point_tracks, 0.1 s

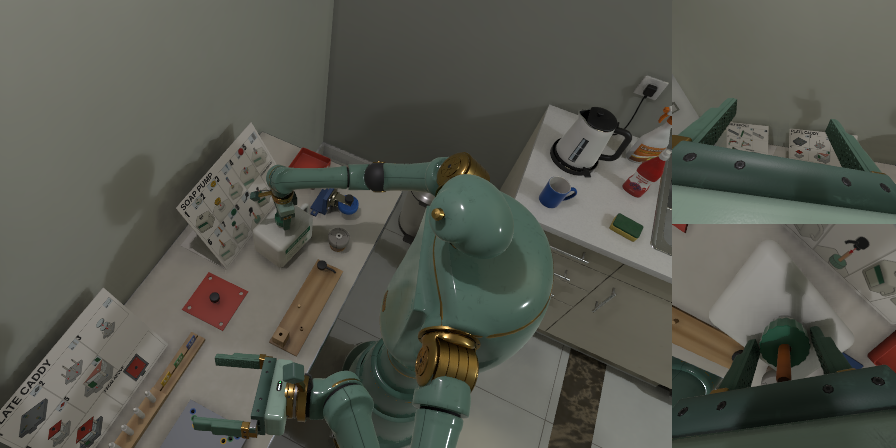R -175 -20 1677, -7 54 84, -36 -80 49, 63. L -195 262 803, -100 -7 4, 7 -56 82, 110. Base. Camera 1578, 7 -54 -84
0: (281.3, 195.7, 1.577)
1: (286.0, 227.1, 1.657)
2: (278.3, 207.2, 1.697)
10: (287.3, 395.6, 0.798)
11: (222.5, 357.0, 0.856)
12: (199.9, 425.6, 0.749)
base: (0.000, 0.000, 0.000)

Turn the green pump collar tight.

0: (281.4, 195.7, 1.577)
1: (286.1, 227.1, 1.658)
2: (278.2, 207.3, 1.698)
10: (287.2, 395.8, 0.797)
11: (222.5, 357.2, 0.856)
12: (199.8, 425.9, 0.749)
